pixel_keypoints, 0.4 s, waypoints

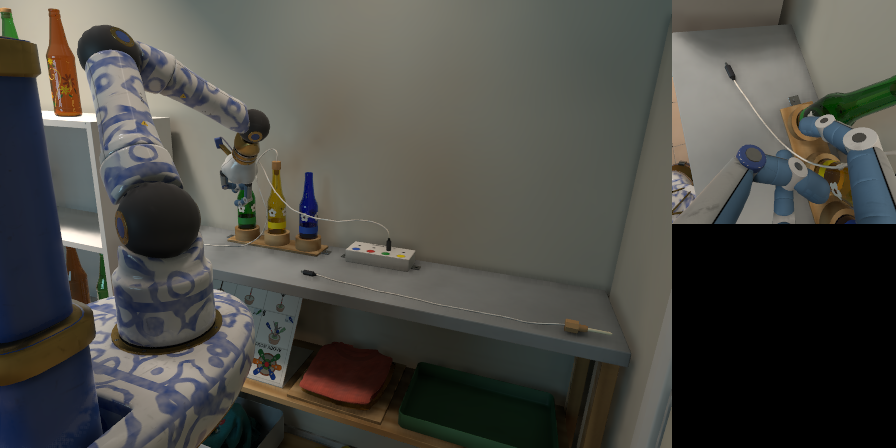R -280 -78 1188, -37 58 73, 89 -1 46, 36, tips 0 28 102, 21 13 147, -21 12 147. Base. Camera 424, 2 -96 -28

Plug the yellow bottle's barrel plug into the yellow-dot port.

R397432529368468513390484510t500500499i500500500m500500500 B500500500
